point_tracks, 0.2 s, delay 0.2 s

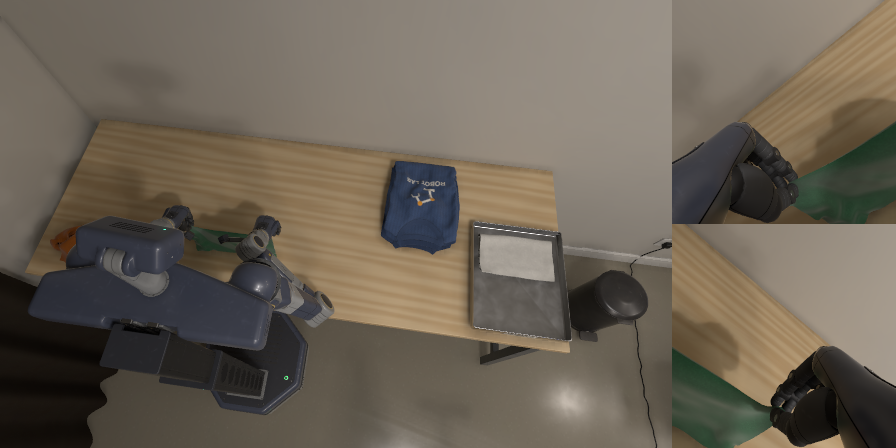R -248 34 1404, 2 34 94, 13 -93 33, 0, tips 15 35 123, 21 49 125, 4 49 125, -12 47 122, -28 49 109. L -527 0 1424, 2 33 94, -14 94 -33, 0, tips 15 -35 124, 21 -49 125, 4 -47 125, -13 -47 122, -28 -49 109. Base. Camera 1460, -1 -42 -91
0: (258.4, 220.9, 1.292)
1: (264.8, 235.1, 1.401)
2: (265.8, 229.8, 1.408)
3: (0.015, 0.035, 0.123)
4: (0.021, 0.049, 0.125)
5: (0.004, 0.049, 0.125)
6: (-0.012, 0.047, 0.122)
7: (-0.028, 0.049, 0.109)
10: (175.5, 211.1, 1.311)
11: (188.1, 225.7, 1.421)
12: (189.6, 220.5, 1.427)
13: (0.015, -0.035, 0.124)
14: (0.021, -0.049, 0.125)
15: (0.004, -0.047, 0.125)
16: (-0.013, -0.047, 0.122)
17: (-0.028, -0.049, 0.109)
base: (0.000, 0.000, 0.000)

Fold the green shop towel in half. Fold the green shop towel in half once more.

0: (262.4, 213.4, 1.331)
1: (267.7, 230.7, 1.435)
2: (268.8, 225.7, 1.443)
3: (0.016, 0.044, 0.121)
4: (0.020, 0.043, 0.123)
5: (0.004, 0.048, 0.124)
6: (-0.012, 0.048, 0.122)
10: (181.7, 203.7, 1.349)
11: (192.7, 221.3, 1.454)
12: (194.2, 216.4, 1.462)
13: (0.016, -0.044, 0.121)
14: (0.020, -0.041, 0.122)
15: (0.004, -0.045, 0.124)
16: (-0.013, -0.048, 0.122)
